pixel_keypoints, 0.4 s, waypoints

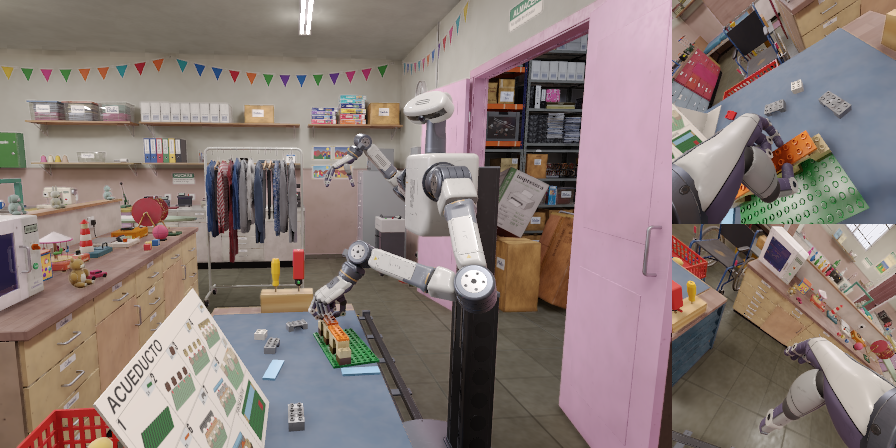R 19 -182 1875, 0 99 13, -100 1 -7, 96, tips 15 -12 123, 21 106 124, 4 106 125, -13 107 122, -28 104 102. L -22 282 1202, 3 97 24, 96 -9 26, 16, tips 17 -25 107, 17 -67 108, 7 -45 63, -10 -43 56, -22 -41 51. Base. Camera 522, 0 -99 -13

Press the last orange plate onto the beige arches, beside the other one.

R503400500 L490589500496645498489647501t500494497i501507497m500501501r500500500l500500500 B500500500
